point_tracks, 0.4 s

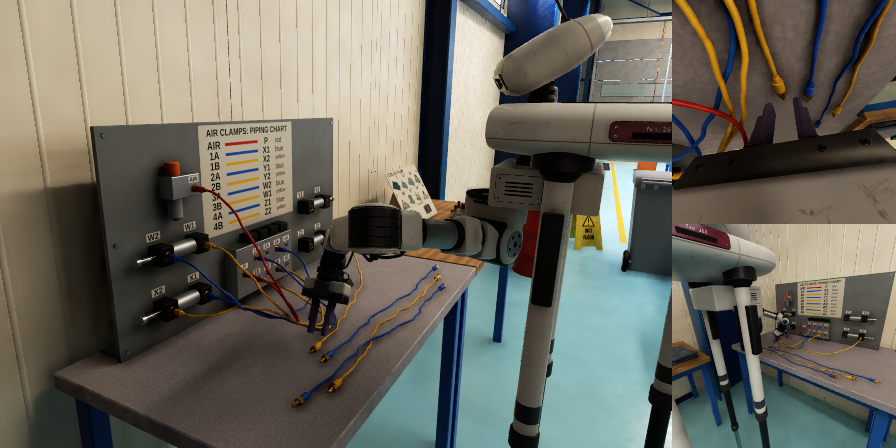R -44 258 1147, -21 95 -24, 91 10 -41, 26. Base. Camera 1443, 1 -97 -24
0: (327.5, 280.6, 1.176)
1: (308.6, 326.8, 1.157)
2: (325.5, 330.4, 1.138)
base: (0.000, 0.000, 0.000)

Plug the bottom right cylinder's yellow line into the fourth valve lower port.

0: (327.6, 291.3, 1.185)
1: (308.7, 337.1, 1.167)
2: (325.4, 341.0, 1.148)
